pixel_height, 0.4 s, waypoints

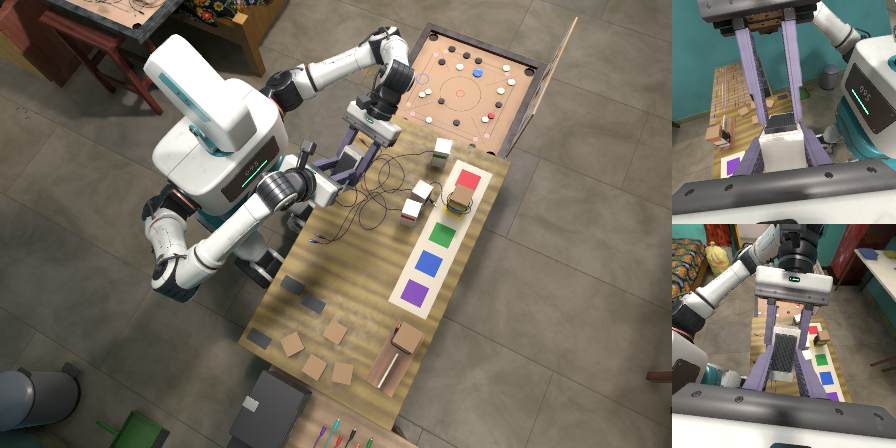R -53 966 464, 43 74 52, 76 1 -64, 37. L -48 1012 471, -48 66 -57, -77 0 64, 49. Base. Camera 1416, -7 95 32, 100 7 0

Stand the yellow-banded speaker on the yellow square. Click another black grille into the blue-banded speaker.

R343166441499500501463 L344173406500500501490 B500500500
